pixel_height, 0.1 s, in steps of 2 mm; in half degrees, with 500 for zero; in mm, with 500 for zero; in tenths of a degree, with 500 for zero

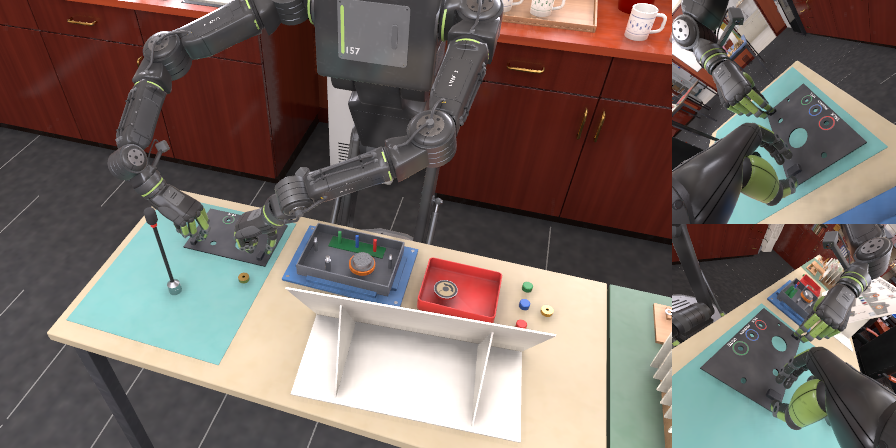R -356 950 965, 0 100 1, 95 0 -31, 23, tips 15 28 124, 23 66 126, 6 66 125, -10 40 66, -22 39 60. L -193 950 911, 0 100 0, 95 0 -31, 24, tips 15 -27 124, 24 -66 125, 6 -66 125, -10 -40 66, -21 -39 59. Base. Camera 1789, -1 69 72, 100 2 0

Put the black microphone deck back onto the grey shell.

R192234415500500500501t500500500i500500500m500500500r500500500l500500500 L259249415500500500499t500499500i500500500m500500500r500500500l501500500 B500500500
